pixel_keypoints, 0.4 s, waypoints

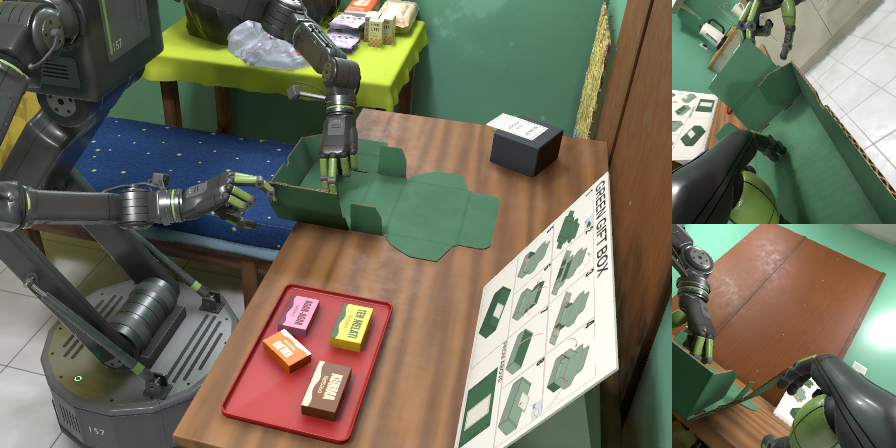R -138 -26 1334, 83 42 36, 55 -71 -44, 55, tips 15 12 124, 24 81 126, 6 82 125, -10 40 66, -21 39 60. L 1 -88 1533, 13 84 52, 19 -54 82, 92, tips 14 7 124, 24 -100 126, 6 -99 125, -10 -40 65, -21 -39 58. Base. Camera 1615, 2 -82 -57

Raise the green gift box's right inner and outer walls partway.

R384377506416456514447416522t500500500i500502500m500500500l500500500 L492371510503428509494466513t501498501i500502500m500501500r500500500l501500500 B500500500
